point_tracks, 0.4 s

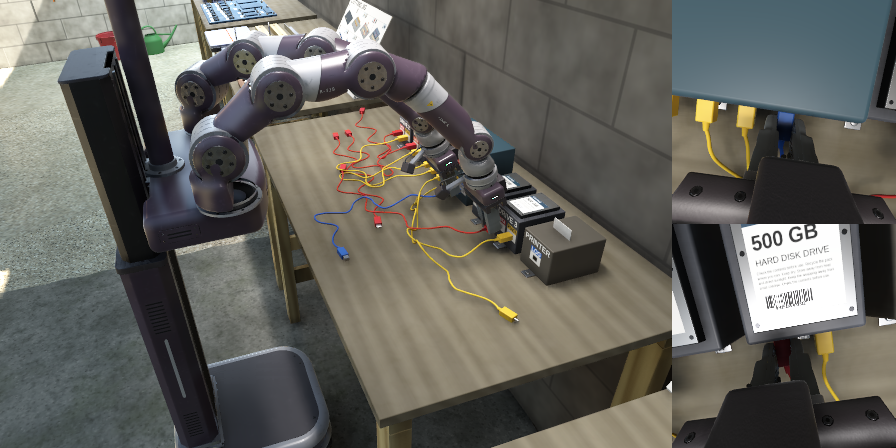R 348 0 1201, 32 74 59, 29 51 -81, 16. L 292 -90 1345, 41 70 59, 28 52 -81, 16. Base. Camera 732, -6 -83 -55
0: (481.0, 181.1, 1.131)
1: (485.6, 219.2, 1.216)
2: (494.0, 227.3, 1.187)
10: (436.9, 149.9, 1.275)
11: (454.2, 190.4, 1.331)
12: (447.7, 183.8, 1.360)
base: (0.000, 0.000, 0.000)

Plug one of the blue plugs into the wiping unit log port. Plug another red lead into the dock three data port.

0: (489.0, 179.2, 1.134)
1: (497.5, 217.6, 1.213)
2: (502.4, 222.0, 1.197)
10: (444.0, 148.8, 1.280)
11: (462.1, 186.3, 1.341)
12: (458.5, 182.7, 1.358)
base: (-0.001, 0.000, -0.001)
